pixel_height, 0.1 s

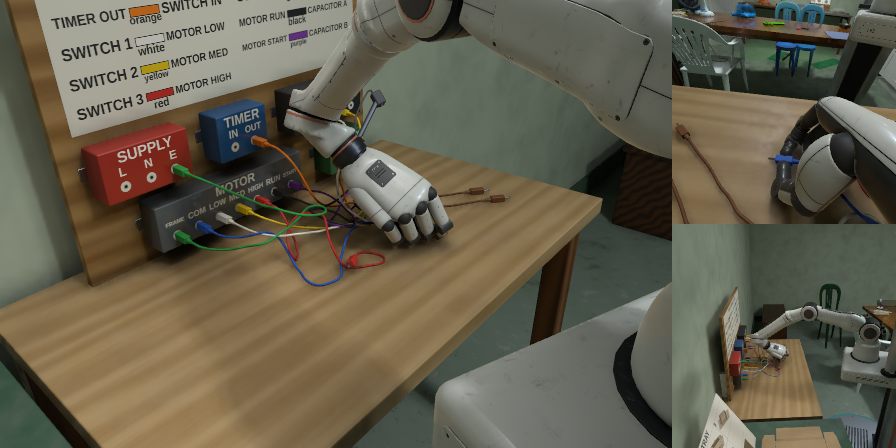R 146 499 875, 40 88 27, 57 -1 -82, 0, tips 24 52 154, 27 79 157, 9 64 89, -15 61 79, -31 59 73. Base. Camera 497, -2 48 88, 100 4 0

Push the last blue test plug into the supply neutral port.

R427230001500500500500t502514494i502486492m500501499r500501499l500501499 B500500500
